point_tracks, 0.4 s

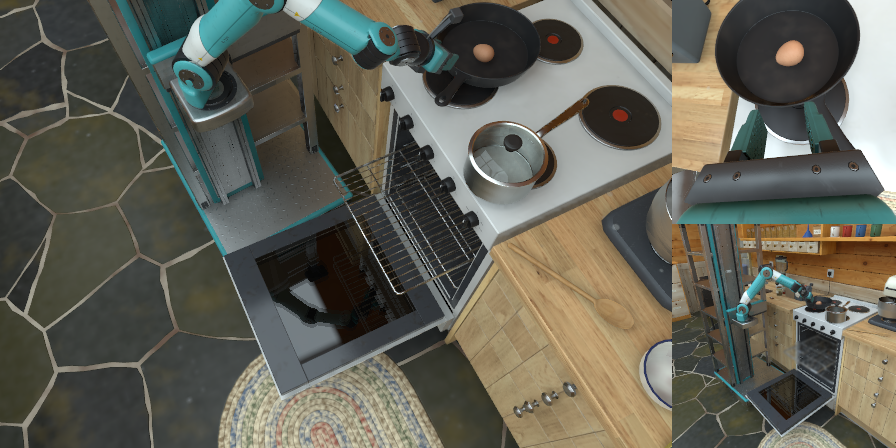R 251 -400 1266, 61 -15 78, 62 70 -36, 48. Camera 1989, -3 -44 -90
0: (416.4, 48.3, 1.173)
1: (431.5, 45.4, 1.278)
2: (451.5, 62.2, 1.254)

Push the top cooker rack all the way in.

0: (379.6, 85.3, 1.194)
1: (408.4, 84.1, 1.284)
2: (413.4, 89.6, 1.276)
